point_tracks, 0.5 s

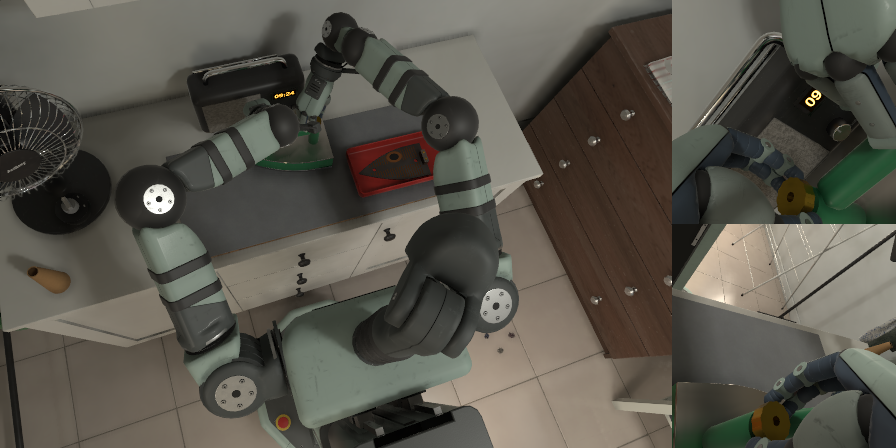R -47 -225 998, -9 31 95, -52 80 -31, 23, tips 13 20 105, 20 56 106, 5 57 105, -8 34 55. L -152 -203 980, -9 32 94, 37 89 -27, 23, tips 13 -21 105, 20 -56 106, 5 -57 105, -8 -34 55. Base. Camera 1016, 10 -32 -94
0: (316.4, 88.1, 0.885)
1: (319.0, 113.4, 1.005)
2: (308.4, 127.7, 0.992)
3: (0.013, 0.020, 0.105)
4: (0.020, 0.056, 0.106)
5: (0.005, 0.057, 0.105)
6: (-0.008, 0.034, 0.055)
10: (261.0, 96.3, 0.867)
11: (267.7, 137.1, 0.975)
12: (261.2, 120.6, 0.986)
13: (0.013, -0.021, 0.105)
14: (0.020, -0.056, 0.106)
15: (0.005, -0.057, 0.105)
16: (-0.008, -0.034, 0.055)
base: (0.000, 0.000, 0.000)

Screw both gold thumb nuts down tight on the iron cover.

0: (316.6, 88.2, 0.886)
1: (319.0, 118.9, 1.002)
2: (308.6, 122.8, 0.997)
3: (0.014, 0.036, 0.101)
4: (0.019, 0.048, 0.104)
5: (0.005, 0.051, 0.103)
6: (-0.008, 0.034, 0.052)
10: (261.1, 96.2, 0.868)
11: (263.1, 134.0, 0.976)
12: (265.7, 123.9, 0.985)
13: (0.014, -0.036, 0.100)
14: (0.019, -0.048, 0.103)
15: (0.005, -0.050, 0.103)
16: (-0.008, -0.034, 0.052)
